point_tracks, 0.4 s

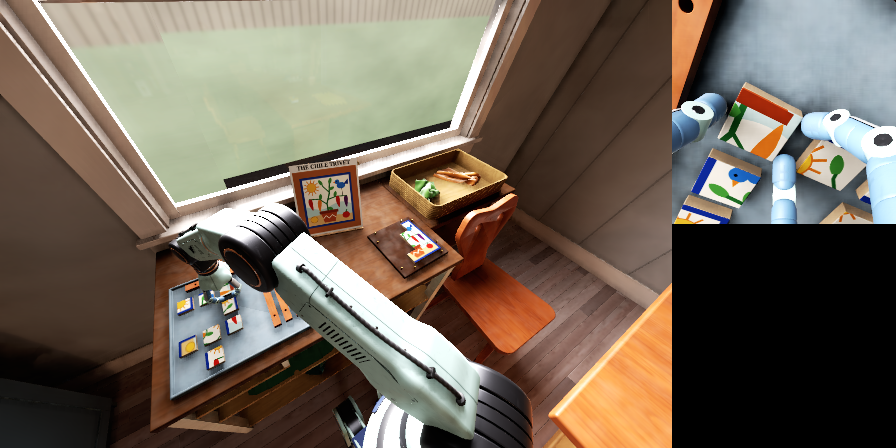R -362 228 744, 0 70 72, 47 63 -62, 50, tips 0 -52 146, 20 11 146, -20 12 147. Base. Camera 717, 0 -69 -72
0: (211.7, 272.2, 0.658)
1: (224.3, 283.3, 0.765)
2: (227.7, 300.6, 0.722)
3: (0.000, -0.052, 0.146)
4: (0.020, 0.011, 0.146)
5: (-0.020, 0.012, 0.147)
base: (0.000, 0.000, 0.000)

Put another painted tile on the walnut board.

0: (211.8, 272.6, 0.659)
1: (224.4, 284.4, 0.764)
2: (227.5, 300.0, 0.726)
3: (0.000, -0.046, 0.146)
4: (0.018, 0.010, 0.146)
5: (-0.018, 0.011, 0.147)
